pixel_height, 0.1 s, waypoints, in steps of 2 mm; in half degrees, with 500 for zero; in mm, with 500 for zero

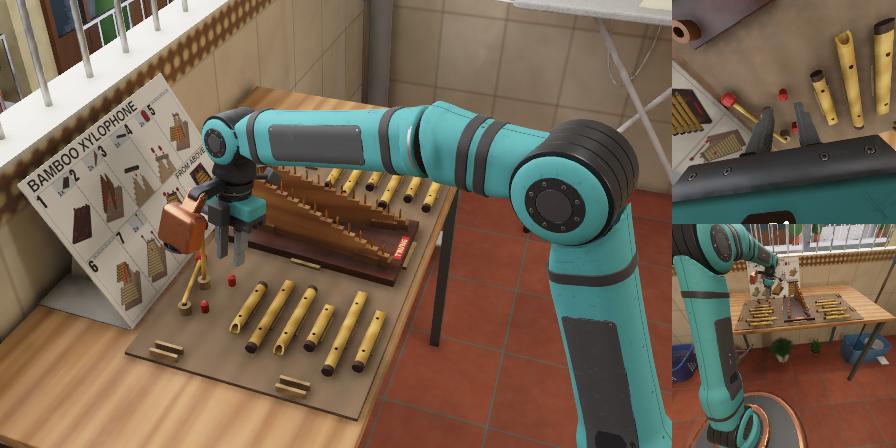R -183 790 957, -10 99 -14, 83 0 -56, 28. Camera 1646, 0 60 80, 100 0 0

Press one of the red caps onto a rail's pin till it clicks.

R230256425500500500500
